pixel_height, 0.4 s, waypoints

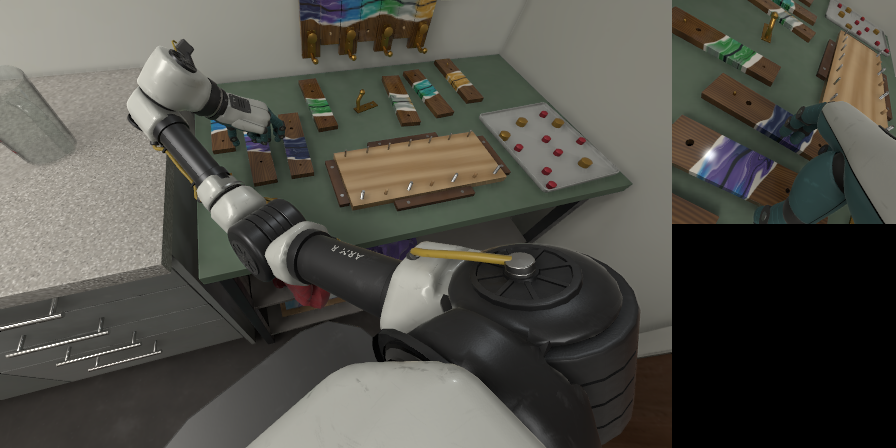R -160 468 527, -4 98 19, 96 -2 29, 77, tips 15 1 124, 23 93 125, 6 93 125, -10 40 66, -22 39 60. Base. Head -39 54. Camera 528, 4 84 54, 100 -5 0

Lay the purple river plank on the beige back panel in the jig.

R255138056500500500498t500502500i500497500m500498500r500500500l500500500 B500500500
